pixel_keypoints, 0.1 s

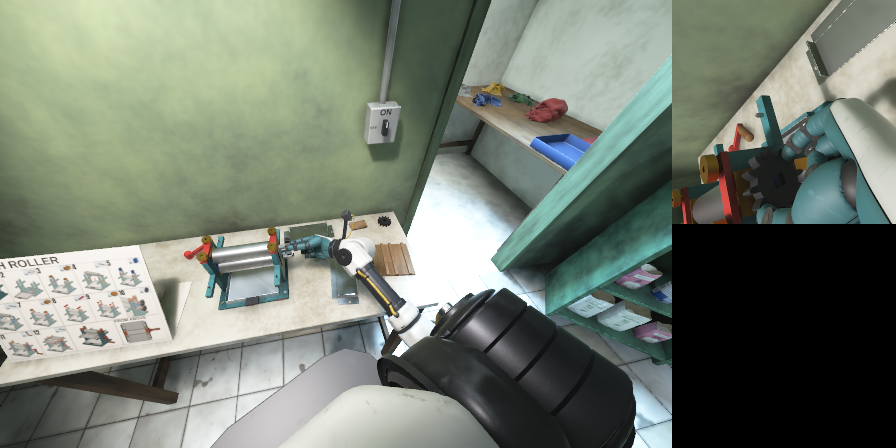R -140 67 708, -99 10 -12, -13 -12 98, 27, tips 14 17 124, 15 72 125, 6 45 63, -10 43 56, -22 42 51. Base. Head -34 47. Camera 720, 0 -68 -73

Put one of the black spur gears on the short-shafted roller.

R491524501453532512454529491t502521496i503479495m500499501r500500500l500500500 B500500500 E501500
